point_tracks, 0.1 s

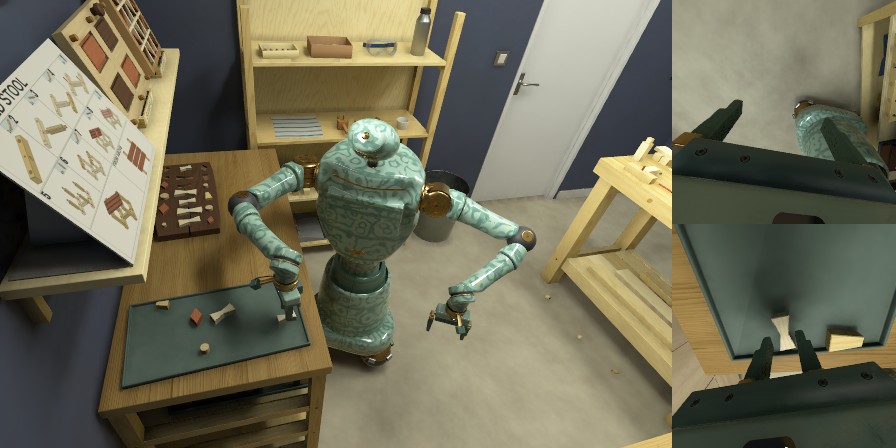R -148 259 1161, -7 76 64, -41 -61 68, 32. L 395 390 1403, -8 76 64, -96 -23 15, 110. Base. Camera 1869, 8 -76 -64
0: (285.1, 282.9, 1.084)
1: (288.3, 316.2, 1.144)
2: (282.7, 302.9, 1.179)
10: (453.2, 310.2, 1.326)
11: (426.3, 325.9, 1.413)
12: (462.4, 335.5, 1.393)
base: (0.000, 0.000, 0.000)

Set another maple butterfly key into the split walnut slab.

0: (285.1, 283.6, 1.086)
1: (288.2, 316.7, 1.145)
2: (282.7, 303.5, 1.181)
10: (453.3, 310.2, 1.326)
11: (426.3, 325.9, 1.413)
12: (462.4, 335.5, 1.393)
